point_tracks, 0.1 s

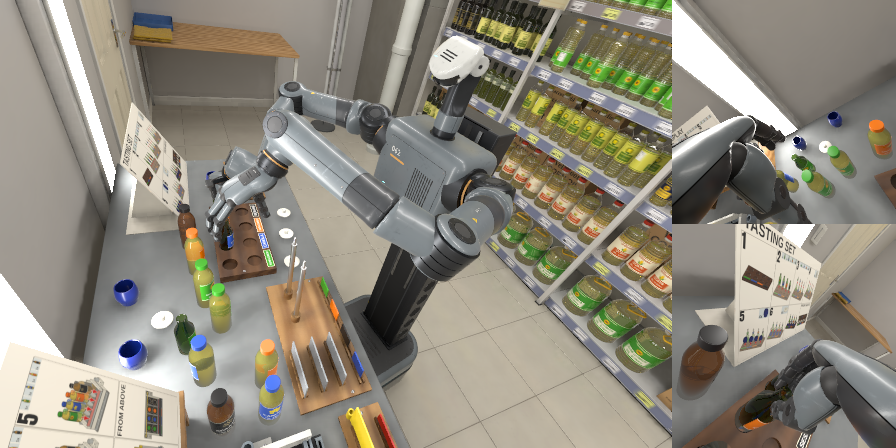R -366 -75 1031, -17 74 65, -64 -59 50, 12, tips 17 32 123, 25 62 124, 6 60 124, -14 42 56. L -207 -10 701, -17 75 64, 82 -25 51, 96, tips 17 13 122, 29 -106 123, 6 -107 125, -18 -107 121. Base. Camera 815, 17 -75 -64
0: (217.7, 167.4, 0.954)
1: (222.4, 202.3, 1.023)
2: (217.7, 196.8, 1.040)
3: (0.017, 0.032, 0.123)
4: (0.025, 0.062, 0.124)
5: (0.006, 0.060, 0.124)
6: (-0.014, 0.042, 0.056)
10: (238.0, 171.1, 0.624)
11: (264.3, 212.2, 0.731)
12: (211.9, 225.0, 0.671)
13: (0.017, 0.013, 0.122)
14: (0.029, -0.106, 0.123)
15: (0.006, -0.107, 0.125)
16: (-0.018, -0.107, 0.121)
base: (0.000, 0.000, 0.000)

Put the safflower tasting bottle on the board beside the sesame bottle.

0: (217.9, 169.3, 0.957)
1: (221.6, 202.9, 1.030)
2: (218.7, 199.4, 1.040)
3: (0.019, 0.056, 0.114)
4: (0.024, 0.049, 0.120)
5: (0.006, 0.047, 0.118)
6: (-0.013, 0.042, 0.057)
10: (238.1, 171.2, 0.624)
11: (264.3, 212.2, 0.730)
12: (211.9, 225.1, 0.671)
